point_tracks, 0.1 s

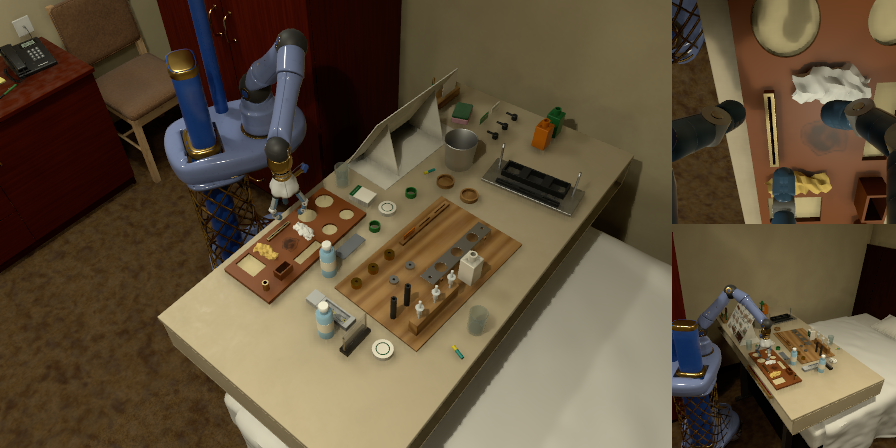R -152 -47 1887, 6 66 75, 29 70 -65, 60, tips 0 -38 146, 32 18 146, -33 19 146. Base. Camera 2332, -5 -67 -74
0: (282.6, 181.3, 1.797)
1: (284.5, 199.8, 1.912)
2: (290.4, 217.0, 1.861)
3: (0.000, -0.038, 0.146)
4: (0.032, 0.018, 0.146)
5: (-0.033, 0.019, 0.146)
base: (0.000, 0.000, 0.000)

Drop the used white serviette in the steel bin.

0: (282.8, 181.2, 1.797)
1: (284.6, 199.7, 1.913)
2: (290.6, 217.0, 1.861)
4: (0.033, 0.019, 0.146)
base: (0.039, -0.018, -0.066)
